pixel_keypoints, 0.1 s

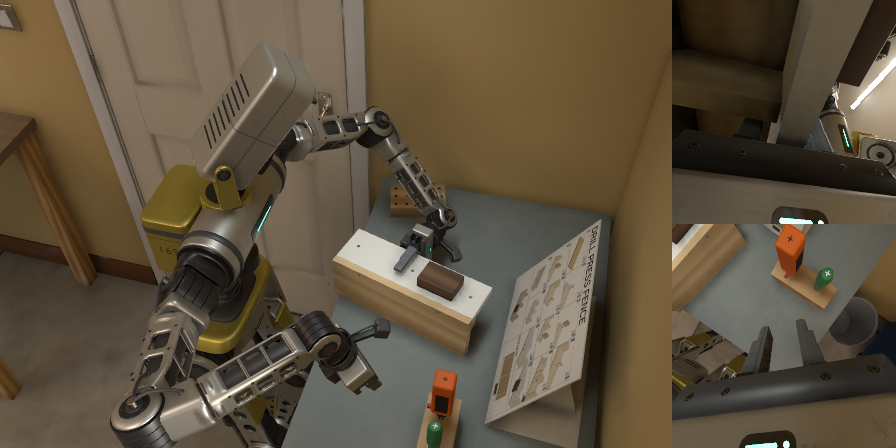R 58 271 1298, 42 46 78, 47 62 -62, 31. L 150 117 1704, -56 62 -55, -5 -69 -72, 40. Base. Camera 1445, -5 -69 -73

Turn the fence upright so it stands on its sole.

R504691500 L587524500562568509562576492 B500500500
